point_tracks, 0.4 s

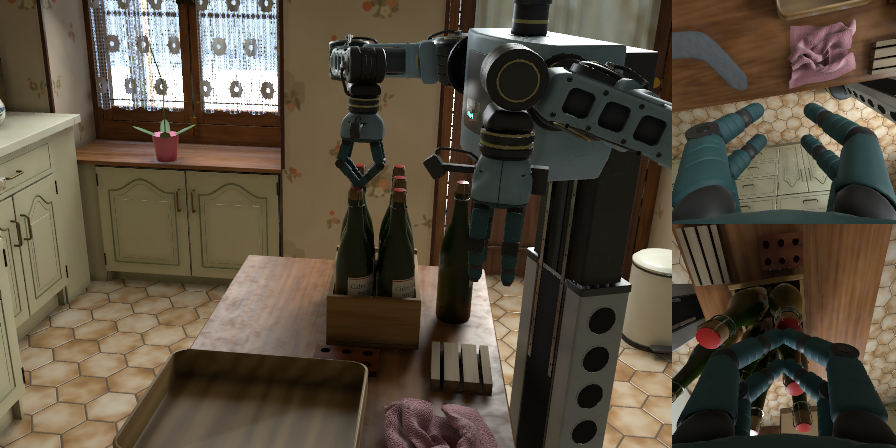R 49 -87 1398, -3 95 32, -98 -9 19, 0, tips 18 -6 127, 19 5 127, -19 5 129, -19 -5 129. L 189 47 850, -2 94 34, 30 -32 90, 38, tips 19 27 131, 19 -27 131, -19 -27 131, -19 26 131. Base. Camera 724, 1 -94 -34
0: (362.1, 117.8, 1.360)
1: (364.8, 178.9, 1.397)
2: (354.8, 178.1, 1.400)
3: (0.018, -0.006, 0.127)
4: (0.019, 0.005, 0.127)
5: (-0.019, 0.005, 0.129)
6: (-0.019, -0.005, 0.129)
10: (503.1, 164.8, 0.809)
11: (495.2, 253.3, 0.876)
12: (490.5, 271.2, 0.824)
13: (0.019, 0.027, 0.131)
14: (0.019, -0.027, 0.131)
15: (-0.019, -0.027, 0.131)
16: (-0.019, 0.026, 0.131)
base: (0.000, 0.000, 0.000)

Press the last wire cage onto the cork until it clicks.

0: (359.0, 113.4, 1.355)
1: (362.4, 174.5, 1.394)
2: (352.4, 173.7, 1.398)
3: (0.019, 0.004, 0.123)
4: (0.019, -0.012, 0.118)
5: (-0.019, -0.014, 0.117)
6: (-0.019, 0.014, 0.117)
10: (497.6, 165.0, 0.809)
11: (490.6, 253.4, 0.876)
12: (485.6, 271.6, 0.824)
14: (0.019, -0.028, 0.131)
15: (-0.019, -0.026, 0.131)
